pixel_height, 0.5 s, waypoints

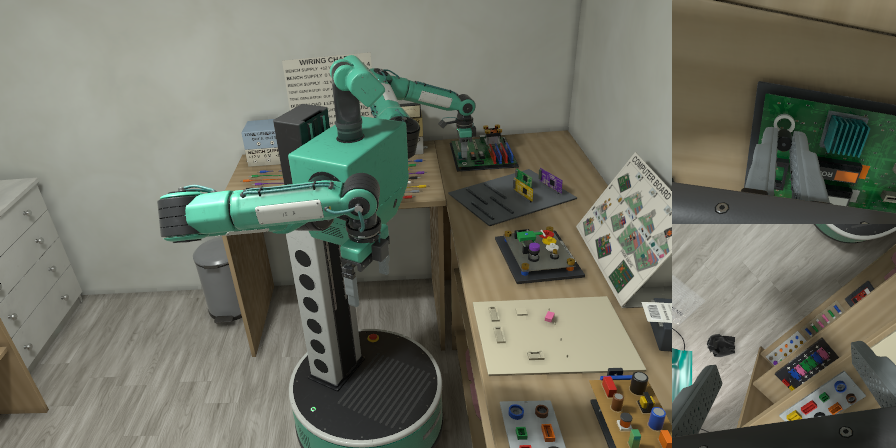R -10 726 962, 0 100 0, 56 0 83, 110. L 417 1017 2170, 0 100 0, 7 0 100, 12. Base. Camera 1085, -6 51 86, 99 11 0

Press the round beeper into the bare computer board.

R368283359500500500500 L463155056500500500488 B500500500
